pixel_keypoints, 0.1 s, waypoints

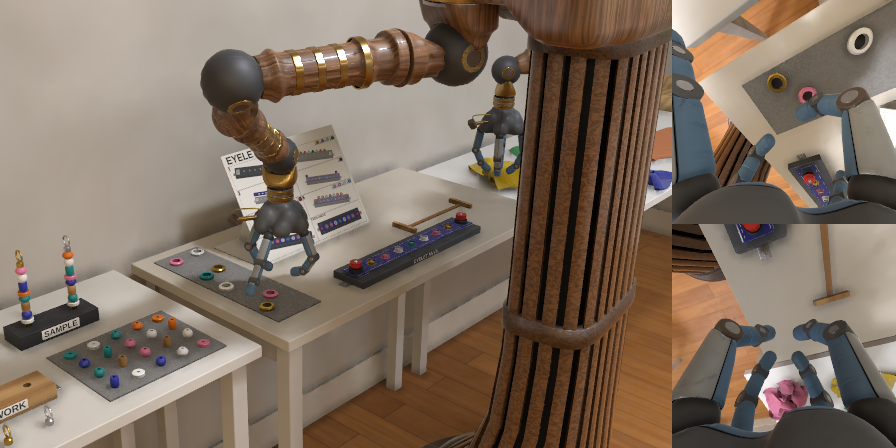R 470 -164 2532, -1 93 38, 25 -36 90, 42, tips 0 -31 179, 31 1 179, 0 31 179, -31 0 179. L -125 111 2008, -1 93 38, -91 -16 39, 46, tips 0 33 163, 144 0 159, 0 -33 162, -146 0 157. Base. Camera 942, 1 -93 -38

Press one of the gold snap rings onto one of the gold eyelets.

R663354501659418502661410499t500501500i501500500m500500500r500500500 L437503495425573492452578498t500500500i503500497m500500500r500500500 B500500500
